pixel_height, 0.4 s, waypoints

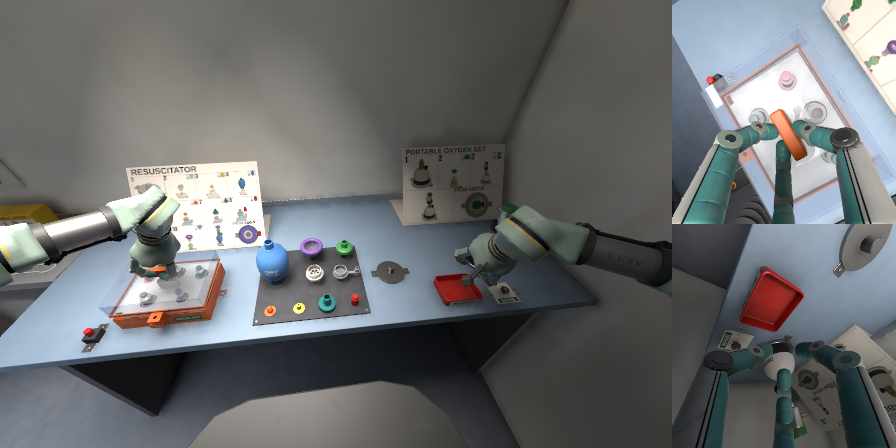R 358 471 412, 15 87 48, -19 -45 87, 31, tips 0 -24 147, 20 12 146, -20 12 147. L -463 493 405, -42 90 9, -5 -12 99, 16, tips 0 19 147, 11 -8 145, -12 -8 145. Base. Camera 616, 0 63 77, 100 0 0

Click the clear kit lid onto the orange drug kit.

R474263146499500501499t500501500i500500500m501500500 L158271118500500500485t500491496i498507498m500505499 B500500500
